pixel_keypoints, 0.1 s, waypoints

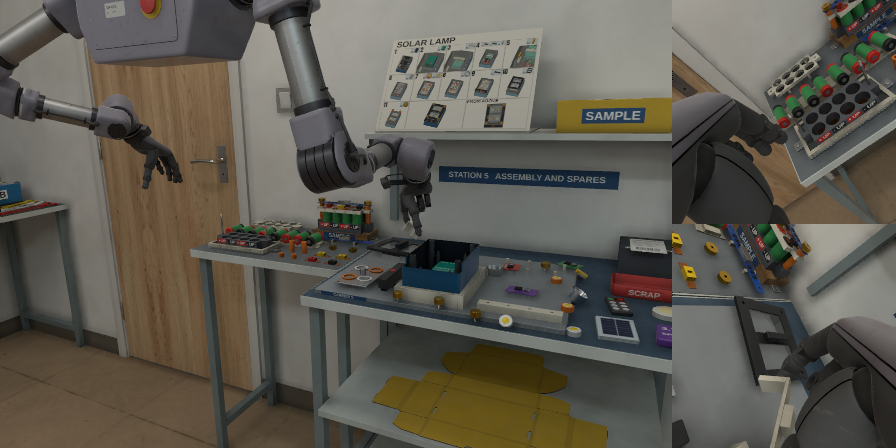R 200 5 1290, 21 94 28, -8 -27 96, 45, tips 16 5 124, 24 84 125, 5 45 63, -12 43 56, -28 40 51. L -490 -119 1428, 3 97 23, -47 22 -86, 96, tips 15 12 123, 26 -105 124, 5 -106 125, -16 -106 122, -40 -102 103. Base. Camera 451, -3 -97 -23

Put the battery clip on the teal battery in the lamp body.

R571438471590505488580497475t501513500i499488499m500500500r500499501l500499500 L322371500t500500500 B499500500
